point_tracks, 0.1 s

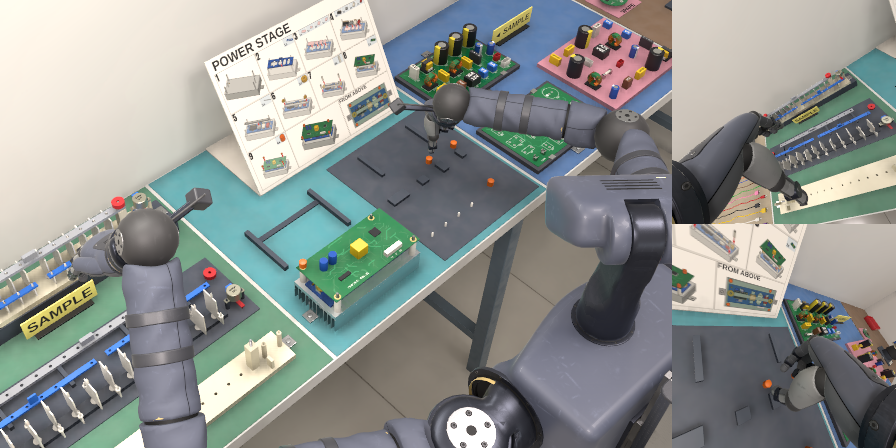R 201 -176 1846, -1 66 75, 1 -75 66, 13, tips 15 27 124, 15 67 125, 6 44 74, -10 40 66, -22 39 59. L -295 87 1223, -1 66 75, 77 48 -41, 96, tips 15 12 123, 21 -106 124, 4 -106 125, -13 -107 122, -28 -104 102. Base. Camera 1333, 1 -66 -75
0: (435.5, 96.4, 1.756)
1: (430.4, 145.4, 1.835)
2: (429.4, 134.8, 1.857)
3: (0.015, 0.027, 0.124)
4: (0.015, 0.067, 0.125)
5: (0.006, 0.044, 0.074)
6: (-0.010, 0.040, 0.066)
7: (-0.022, 0.039, 0.059)
10: (108.9, 228.9, 1.133)
11: (153.0, 306.5, 1.199)
12: (97.6, 264.1, 1.247)
13: (0.015, 0.012, 0.123)
14: (0.021, -0.106, 0.124)
15: (0.004, -0.106, 0.125)
16: (-0.013, -0.107, 0.122)
17: (-0.028, -0.104, 0.102)
base: (0.000, 0.000, 0.000)

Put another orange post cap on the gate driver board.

0: (434.9, 101.8, 1.768)
1: (429.0, 150.2, 1.847)
2: (430.6, 139.9, 1.869)
4: (0.014, 0.067, 0.125)
5: (0.006, 0.043, 0.074)
7: (-0.021, 0.039, 0.059)
10: (108.8, 229.1, 1.133)
11: (152.9, 306.6, 1.199)
12: (97.4, 264.3, 1.247)
